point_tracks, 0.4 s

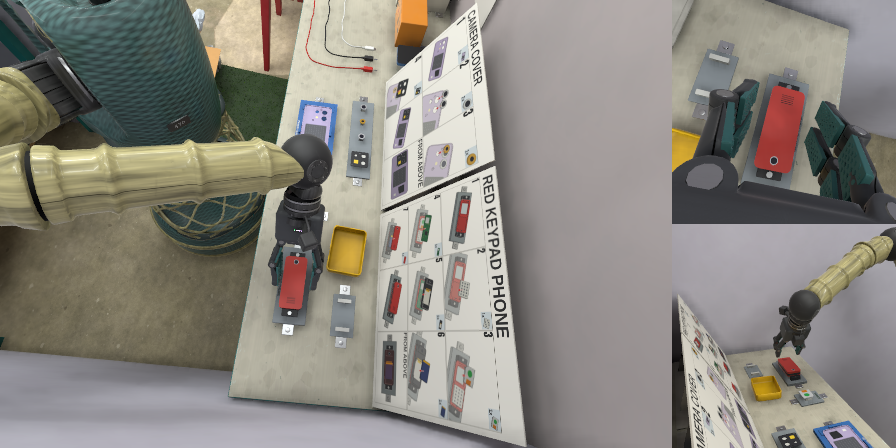R -78 97 641, -13 85 51, -99 -13 -3, 60. Camera 738, 8 -37 -93
0: (299.5, 220.0, 0.580)
1: (315.4, 275.0, 0.642)
2: (274.9, 269.9, 0.640)

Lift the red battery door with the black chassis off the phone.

0: (294.4, 233.1, 0.615)
1: (310.7, 283.7, 0.678)
2: (272.2, 279.6, 0.675)
